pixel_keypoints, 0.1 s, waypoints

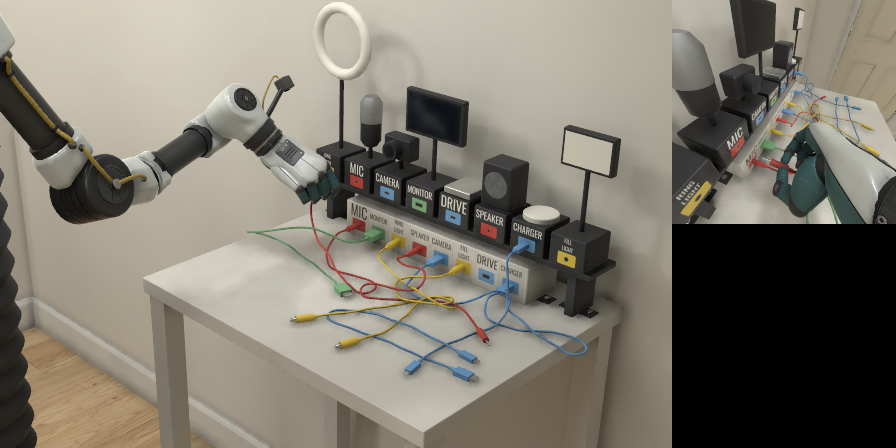R -20 -48 1861, 33 64 69, 74 28 -62, 0, tips 18 34 107, 19 53 109, 7 45 62, -10 42 56, -22 41 51. Base. Camera 809, 1 -91 -41

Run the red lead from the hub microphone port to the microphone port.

R474384509494453508502457508t500506497i501492495m500500500r500500500l500500500 B500500500
